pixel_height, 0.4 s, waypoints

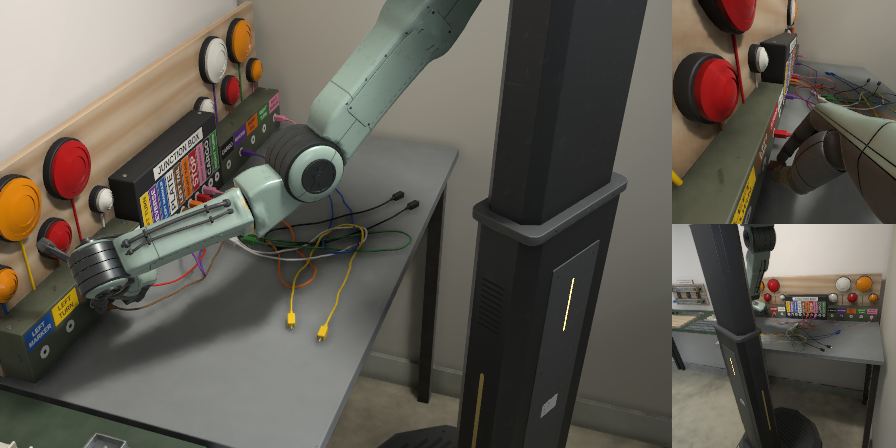R -409 828 1063, -45 86 23, 45 0 89, 1, tips 18 42 149, 21 69 151, 8 54 76, -14 52 68. Base. Camera 880, -1 54 84, 100 1 0

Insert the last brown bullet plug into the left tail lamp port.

R103299052500500500499t504515495i503483494m500499500r500500500
